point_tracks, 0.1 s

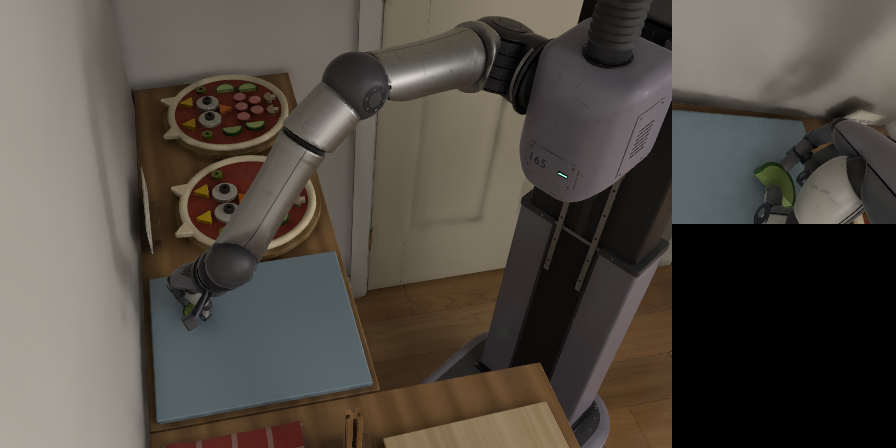R -229 137 1200, -1 69 72, -77 -47 44, 8, tips 14 24 90, 15 53 92, 6 36 56, -8 34 50. Base. Camera 987, 1 -69 -72
0: (180.8, 259.4, 1.113)
1: (197.1, 313.6, 1.193)
2: (185.2, 304.5, 1.206)
3: (0.014, 0.024, 0.090)
4: (0.015, 0.053, 0.092)
5: (0.006, 0.036, 0.056)
6: (-0.008, 0.034, 0.050)
base: (0.000, 0.000, 0.000)

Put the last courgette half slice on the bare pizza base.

0: (189.4, 225.3, 1.133)
1: (202.8, 280.0, 1.215)
2: (195.3, 273.1, 1.225)
3: (0.014, 0.029, 0.089)
4: (0.015, 0.047, 0.090)
5: (0.006, 0.036, 0.053)
6: (-0.008, 0.034, 0.049)
